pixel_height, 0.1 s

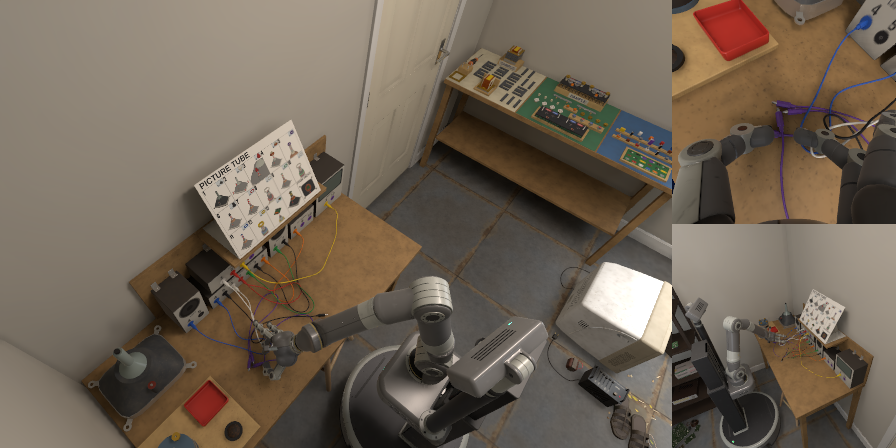R -154 1405 428, -64 77 -4, -18 -10 98, 23, tips 0 -24 158, 30 123 159, 0 22 161, -30 122 160. Camera 1460, 6 81 59, 100 -7 0

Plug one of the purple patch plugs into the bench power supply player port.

R262359048501504499501t500501500i500502498m500500500r500504496
